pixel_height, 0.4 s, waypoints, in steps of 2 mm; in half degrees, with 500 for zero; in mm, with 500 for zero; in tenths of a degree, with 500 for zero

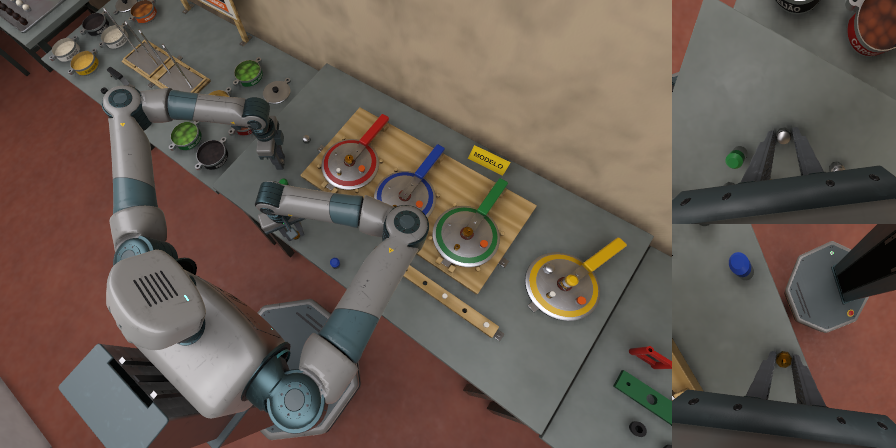R -265 1096 414, 0 100 0, -94 0 -35, 30. L -327 1097 681, 0 100 1, 5 -1 100, 32. Base. Camera 1961, -11 92 37, 99 12 0

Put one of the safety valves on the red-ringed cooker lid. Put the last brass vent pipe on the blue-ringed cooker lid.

R292230445500500500470 L277156444500500500469 B500500500
